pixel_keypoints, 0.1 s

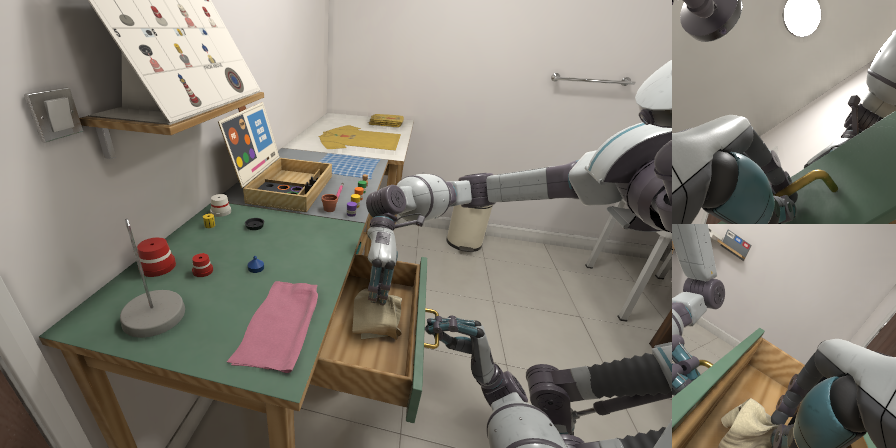R 111 180 895, -10 98 19, -21 16 -96, 0, tips 21 46 153, 29 66 155, 6 65 154. L 239 254 873, -95 -29 9, -20 83 52, 0, tips 22 -52 153, 30 -64 154, 7 -60 154. Base. Camera 1359, 3 -87 -49

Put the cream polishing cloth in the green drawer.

R549540530544603535544609528t501513496i500491497m500497498 L646677500597658500599650500t508476490i499521490m500503498 B500500500
